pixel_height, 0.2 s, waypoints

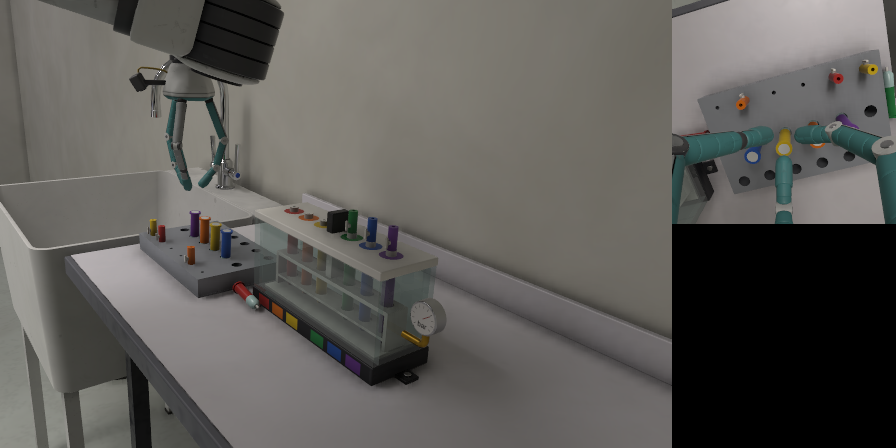R -243 244 974, 1 100 0, 13 0 99, 22, tips 0 -17 199, 15 9 200, -15 8 199. Base. Camera 411, 2 30 95, 100 -5 0

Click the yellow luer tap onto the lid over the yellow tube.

R170187141500508500499i499499500m501500500 B500500500
